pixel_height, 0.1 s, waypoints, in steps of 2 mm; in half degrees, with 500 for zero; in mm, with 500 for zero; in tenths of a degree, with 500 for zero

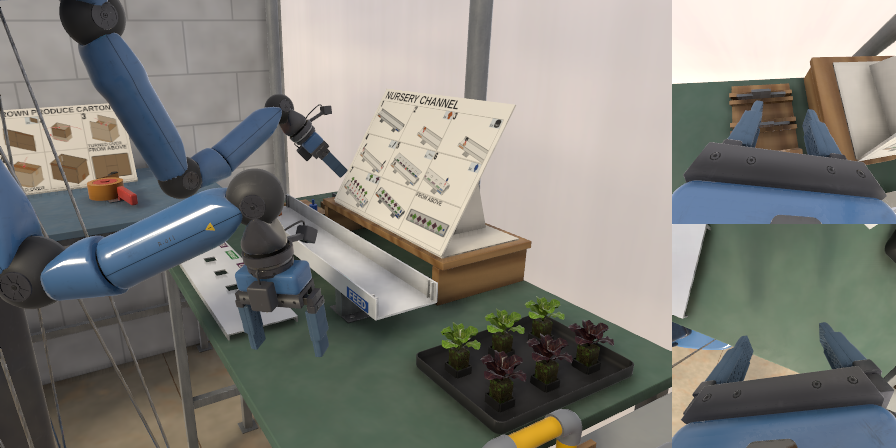R -77 412 679, 14 99 6, 92 -11 -38, 94. L 0 330 1418, 66 74 14, 22 -1 -98, 58. Base. Camera 1321, -1 33 95, 100 2 0

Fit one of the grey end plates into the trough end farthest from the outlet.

R287340454 L353168489502476498500 B500500500
